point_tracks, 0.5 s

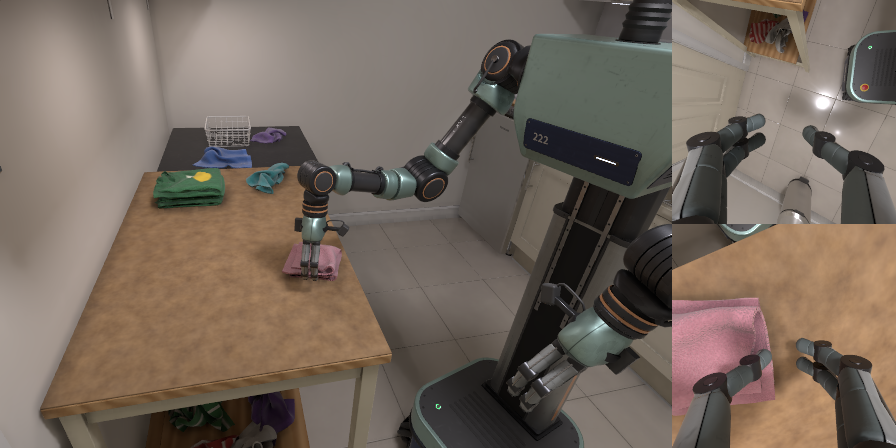R -60 114 973, -7 93 35, -10 34 -93, 26, tips 0 -22 146, 12 21 147, -12 21 147. L 272 226 537, -38 77 51, 83 4 56, 40, tips 0 29 145, 12 -28 147, -12 -28 147. Base. Camera 632, 5 -86 -50
0: (313.2, 223.9, 0.931)
1: (312.2, 265.1, 0.994)
2: (309.4, 273.5, 0.951)
3: (0.000, -0.022, 0.146)
4: (0.012, 0.021, 0.147)
5: (-0.012, 0.021, 0.147)
10: (598.0, 333.7, 0.476)
11: (546.1, 384.7, 0.554)
12: (522.2, 393.6, 0.520)
13: (0.000, 0.029, 0.145)
14: (0.012, -0.028, 0.147)
15: (-0.012, -0.028, 0.147)
base: (0.000, 0.000, 0.000)

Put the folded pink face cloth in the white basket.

0: (313.8, 218.4, 0.931)
1: (313.1, 259.2, 0.999)
2: (309.4, 269.7, 0.942)
3: (0.000, -0.030, 0.146)
4: (0.012, 0.028, 0.147)
5: (-0.012, 0.028, 0.147)
10: (597.7, 333.6, 0.476)
11: (546.0, 384.7, 0.554)
12: (522.0, 393.6, 0.519)
14: (0.012, -0.029, 0.146)
15: (-0.012, -0.029, 0.146)
